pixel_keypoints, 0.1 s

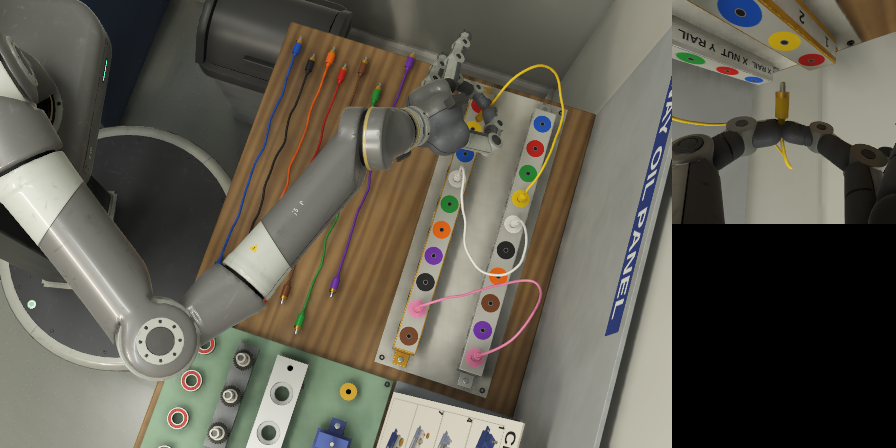R 247 -189 1380, 73 -25 63, -46 -86 19, 0, tips 0 -14 158, 30 113 166, 0 7 160, -30 113 166. Base. Camera 1408, 0 -23 -97

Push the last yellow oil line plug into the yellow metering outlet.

R601350514652338514646323514t500505497i500496503m500495497r500496502 B500500500
